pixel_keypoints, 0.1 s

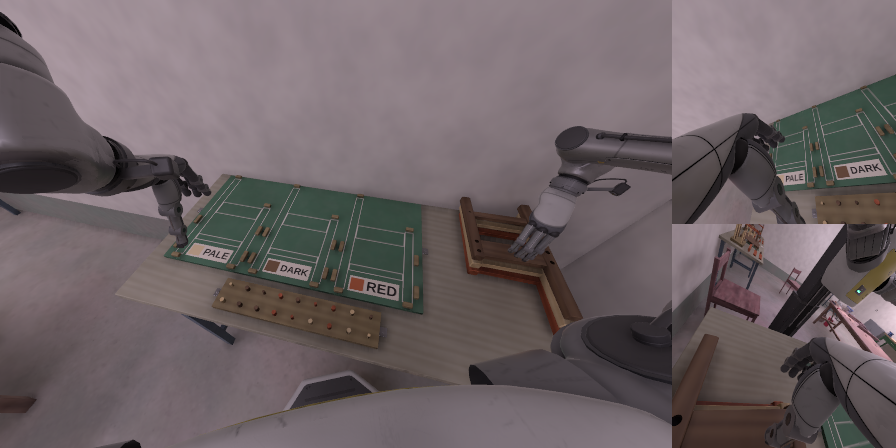R 511 53 597, -1 65 76, -64 58 -50, 79, tips 11 3 134, 25 98 136, 6 99 135, -11 99 131. L -257 -20 406, 0 65 76, 18 75 -64, 104, tips 9 10 133, 25 -112 135, 6 -113 135, -11 -113 131. Base. Camera 637, 0 -64 -77

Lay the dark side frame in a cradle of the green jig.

R726482526692506530691548516t500500500m500501500r500500500 L317395500350522500365448500 B500500500
